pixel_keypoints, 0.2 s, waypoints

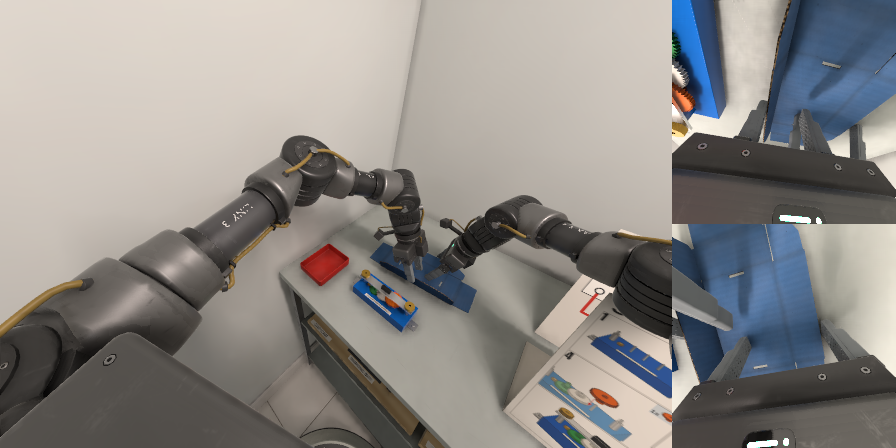R 320 134 716, -30 55 78, 63 -49 60, 99. L 235 143 669, 29 86 43, 63 -51 59, 45. Base. Camera 1435, 0 -76 -65

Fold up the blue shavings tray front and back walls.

R625537507590583502605546510 L571520505 B500500500
